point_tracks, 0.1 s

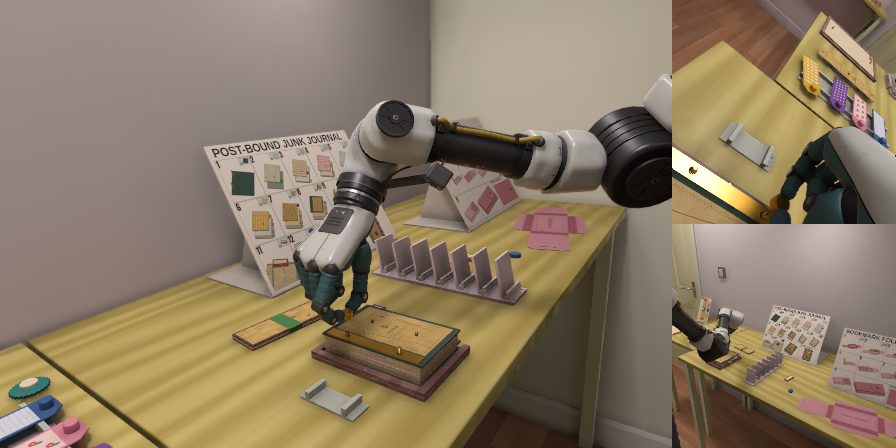R 9 118 565, 5 97 25, -62 23 -75, 3, tips 18 33 107, 18 58 108, 6 44 65, -10 43 57, -22 41 52. Base. Camera 1092, -5 -97 -25
0: (337.2, 224.3, 0.535)
1: (347.5, 315.2, 0.573)
2: (336.3, 322.2, 0.556)
3: (0.018, 0.033, 0.107)
4: (0.018, 0.058, 0.108)
5: (0.006, 0.044, 0.065)
6: (-0.010, 0.043, 0.057)
7: (-0.022, 0.041, 0.052)
base: (0.000, 0.000, 0.000)

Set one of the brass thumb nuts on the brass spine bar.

0: (336.9, 226.3, 0.536)
1: (346.6, 317.2, 0.573)
2: (336.7, 323.5, 0.558)
3: (0.018, 0.036, 0.105)
4: (0.019, 0.054, 0.106)
6: (-0.011, 0.043, 0.057)
